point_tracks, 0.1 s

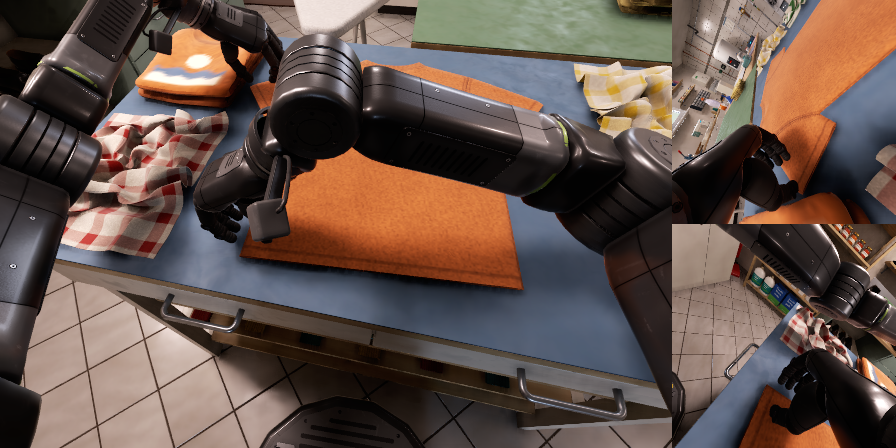R -114 12 414, 3 56 83, -99 -11 10, 30, tips 15 24 124, 21 69 125, 4 69 125, -12 70 122, -28 72 109. L -146 -286 617, 7 28 96, -100 6 5, 30, tips 15 -24 124, 21 -69 125, 4 -69 125, -12 -70 122, -28 -72 110. Base. Head 9 46. Camera 1240, -3 -56 -83
0: (215.7, 167.7, 0.315)
1: (265.5, 234.8, 0.412)
2: (228.3, 230.6, 0.417)
3: (0.015, 0.024, 0.124)
4: (0.021, 0.069, 0.125)
5: (0.004, 0.069, 0.125)
6: (-0.012, 0.070, 0.122)
7: (-0.028, 0.072, 0.109)
10: (236.7, 19.0, 0.502)
11: (246.6, 75.5, 0.618)
12: (271.9, 73.4, 0.615)
13: (0.015, -0.024, 0.124)
14: (0.021, -0.069, 0.125)
15: (0.004, -0.069, 0.125)
16: (-0.012, -0.070, 0.122)
17: (-0.028, -0.072, 0.110)
base: (0.000, 0.000, 0.000)
head: (0.151, 0.798)

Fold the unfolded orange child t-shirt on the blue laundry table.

0: (215.9, 168.7, 0.316)
1: (265.3, 235.3, 0.413)
2: (228.6, 231.2, 0.418)
3: (0.015, 0.025, 0.125)
5: (0.004, 0.070, 0.124)
10: (236.5, 19.9, 0.503)
11: (246.8, 76.3, 0.619)
12: (272.4, 73.9, 0.616)
15: (0.004, -0.070, 0.125)
17: (-0.027, -0.072, 0.110)
head: (0.148, 0.798)
